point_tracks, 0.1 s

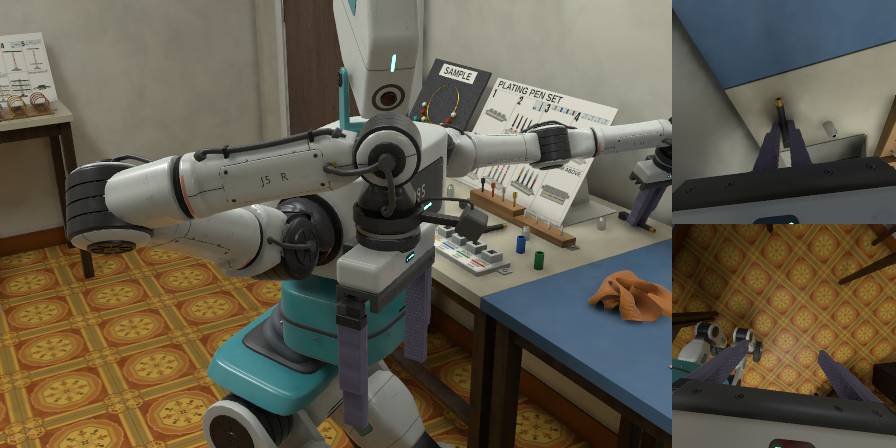R 56 168 829, 2 92 39, -52 34 -79, 128. L 706 -12 1799, -12 73 68, -93 16 -34, 15. Base. Camera 718, -2 -92 -39
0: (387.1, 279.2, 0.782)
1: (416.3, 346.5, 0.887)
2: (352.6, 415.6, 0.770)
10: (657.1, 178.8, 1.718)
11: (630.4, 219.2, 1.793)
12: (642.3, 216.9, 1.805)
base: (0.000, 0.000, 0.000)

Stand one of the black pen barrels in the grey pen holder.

0: (386.9, 279.2, 0.782)
1: (416.1, 346.5, 0.887)
2: (352.4, 415.6, 0.770)
10: (656.8, 169.7, 1.708)
11: (632.5, 210.2, 1.786)
12: (639.5, 208.9, 1.793)
